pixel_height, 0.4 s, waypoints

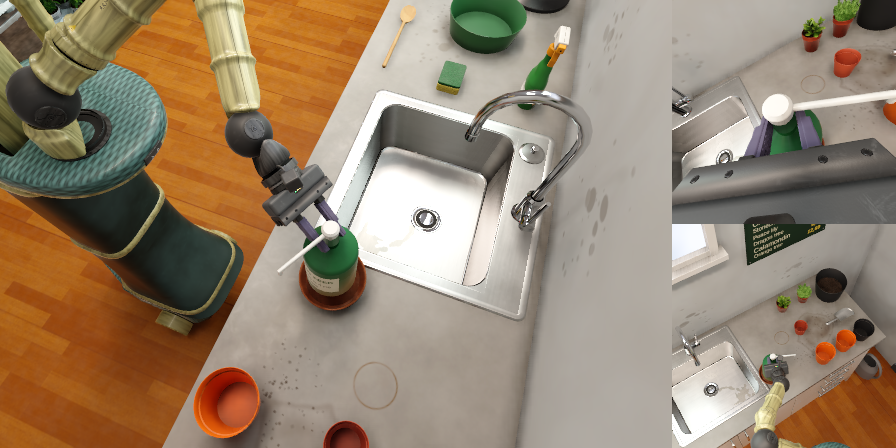R -7 642 298, 59 59 -56, -69 0 -73, 32. Camera 862, 0 89 45, 100 0 0

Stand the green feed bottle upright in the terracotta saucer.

R330235223500500499490
